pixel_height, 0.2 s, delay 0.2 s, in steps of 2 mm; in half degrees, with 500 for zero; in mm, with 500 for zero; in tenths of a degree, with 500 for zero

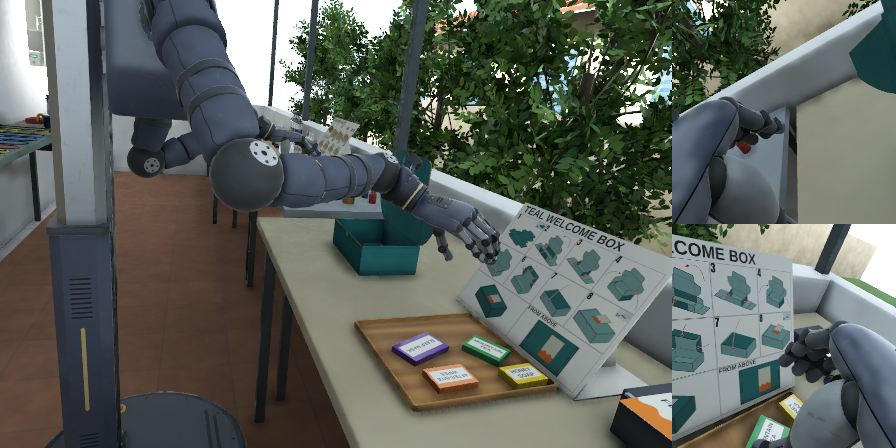R 277 259 782, 49 87 7, 74 -37 -56, 69, tips 15 5 124, 21 89 125, 4 89 125, -13 89 122, -27 87 110. L -79 232 1402, 45 89 3, -81 42 -40, 96, tips 15 12 123, 21 -101 126, 4 -106 125, -13 -107 121, -28 -104 102. Base. Camera 1234, 3 28 96, 99 -11 0

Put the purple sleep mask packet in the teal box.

R422280460500531551500t500500500i500500500m500500500r500500500l499504499 L302164501t500500500i500496498m500500500r500500500l500500500 B500500500
